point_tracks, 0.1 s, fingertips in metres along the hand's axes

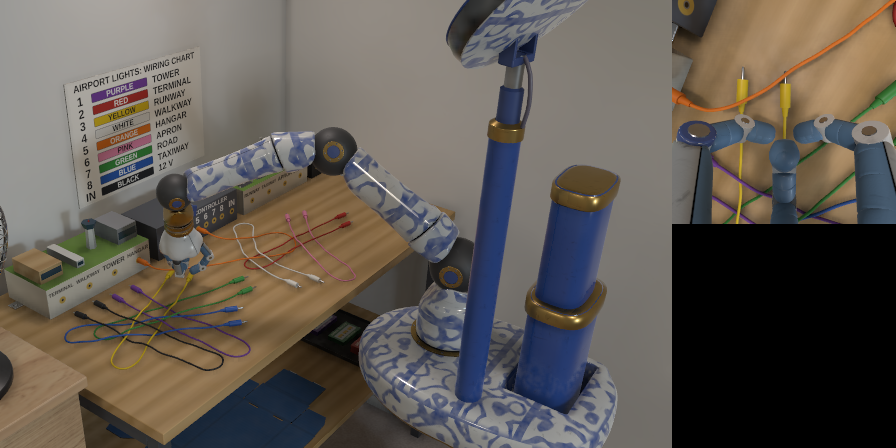R -334 113 1758, -6 70 71, 80 46 -39, 21, tips 0 -18 133, 16 9 133, 17 -10 97. Base. Camera 960, 4 -89 -46
0: (179.6, 236.6, 1.673)
1: (177.4, 269.3, 1.766)
2: (190.8, 278.3, 1.750)
3 thumb: (0.000, -0.018, 0.133)
4 index: (0.016, 0.009, 0.133)
5 middle: (0.017, -0.010, 0.097)
base: (0.000, 0.000, 0.000)

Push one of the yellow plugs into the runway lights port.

0: (179.6, 239.2, 1.686)
1: (177.7, 271.5, 1.780)
2: (190.9, 280.5, 1.763)
5 middle: (0.018, -0.010, 0.096)
